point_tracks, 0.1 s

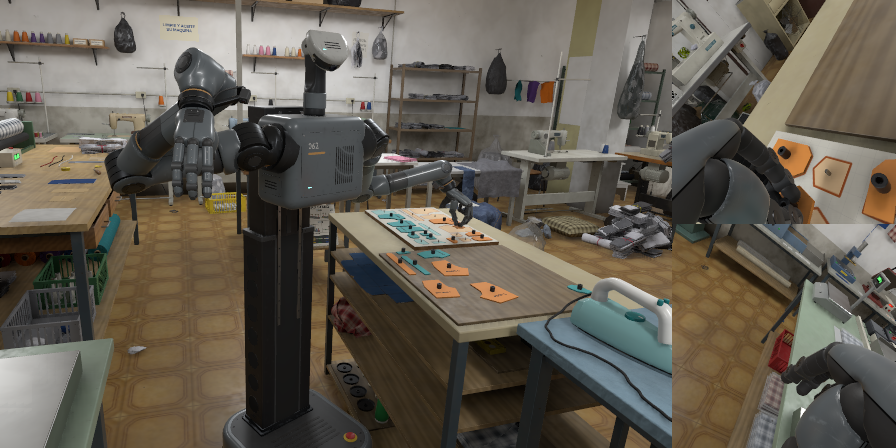R -238 -73 885, -4 96 28, 13 28 -95, 96, tips 17 -13 122, 29 106 123, 6 107 125, -18 107 121. L 488 -6 1932, -5 96 27, -95 -13 29, 4, tips 17 -36 123, 24 -55 124, 6 -57 124, -14 -42 57. Base. Camera 583, 4 -96 -28
0: (200.5, 114.7, 0.852)
1: (207.1, 176.3, 0.940)
2: (198.8, 189.4, 0.830)
3: (0.017, -0.013, 0.122)
4: (0.029, 0.106, 0.123)
5: (0.006, 0.107, 0.125)
6: (-0.018, 0.107, 0.121)
10: (462.0, 191.9, 1.900)
11: (455.4, 221.2, 1.936)
12: (461.5, 222.0, 1.929)
13: (0.017, -0.036, 0.123)
14: (0.024, -0.055, 0.124)
15: (0.006, -0.057, 0.124)
16: (-0.014, -0.042, 0.057)
base: (0.000, 0.000, 0.000)

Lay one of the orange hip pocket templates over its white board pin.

0: (200.7, 114.8, 0.851)
1: (207.3, 176.4, 0.940)
2: (199.0, 189.5, 0.830)
10: (460.0, 194.8, 1.912)
11: (454.1, 223.9, 1.948)
12: (459.1, 224.7, 1.941)
13: (0.018, -0.045, 0.121)
14: (0.024, -0.051, 0.123)
15: (0.006, -0.052, 0.122)
16: (-0.013, -0.042, 0.057)
